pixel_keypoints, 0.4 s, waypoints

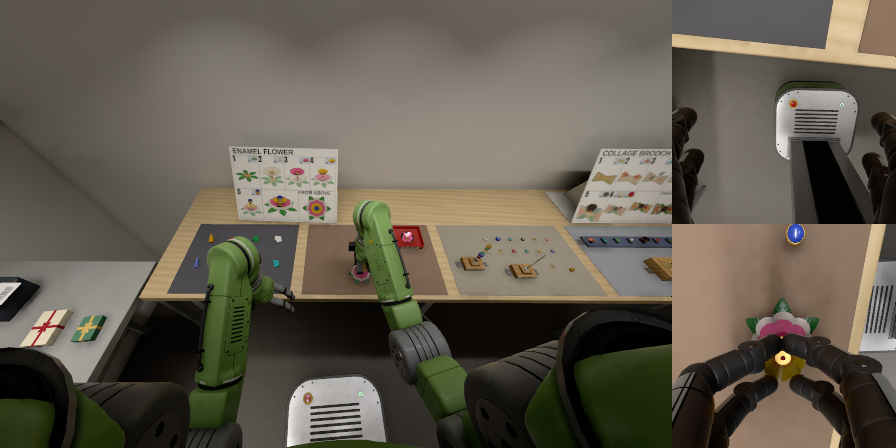R 90 140 758, 0 63 78, 5 77 -63, 0, tips 18 -8 145, 18 6 146, -18 12 146, -18 -13 147. L -201 229 637, 0 63 78, 100 -5 4, 126, tips 18 74 147, 18 -74 147, -18 -74 147, -18 74 147. Base. Camera 742, 0 -63 -78

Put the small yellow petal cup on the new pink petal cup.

R528534516t500502499i500493497m500494497r500510496 L417593501 B500500500
